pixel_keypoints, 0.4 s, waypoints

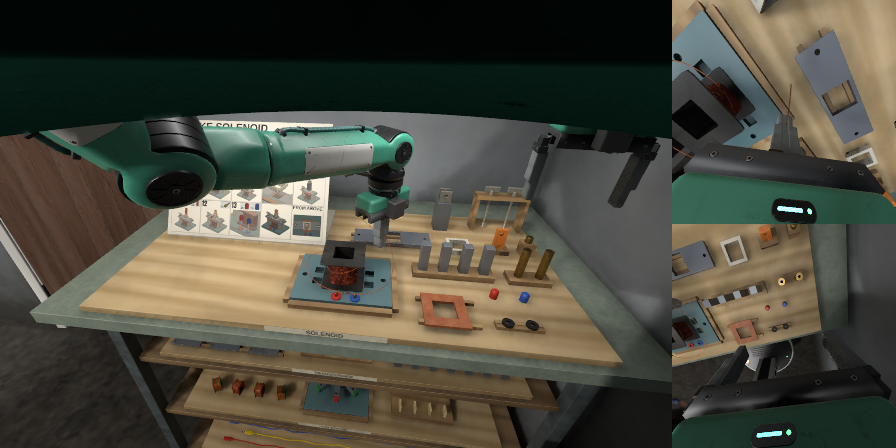R 357 -45 462, 0 86 50, 98 11 -18, 110. L 97 37 674, 0 86 51, 78 -32 54, 0. Base. Camera 448, 0 -86 -50

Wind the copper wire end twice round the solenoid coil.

R768329499 L490452519493520523489527516 B500500500
